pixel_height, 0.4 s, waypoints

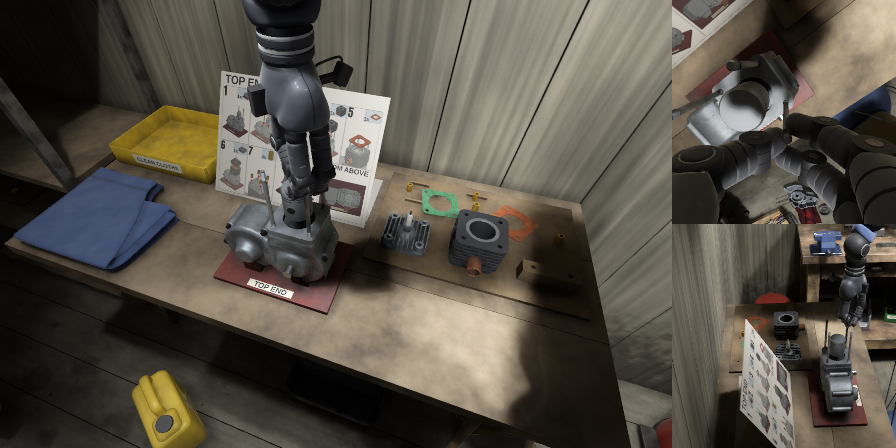R -54 319 377, -1 100 0, 52 0 -85, 0, tips 0 -9 176, 15 10 178, -15 2 175. Base. Camera 606, 0 74 68, 100 0 0

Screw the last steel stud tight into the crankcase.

R300179286500595500500t500517491i500483492m500494496 B500500500
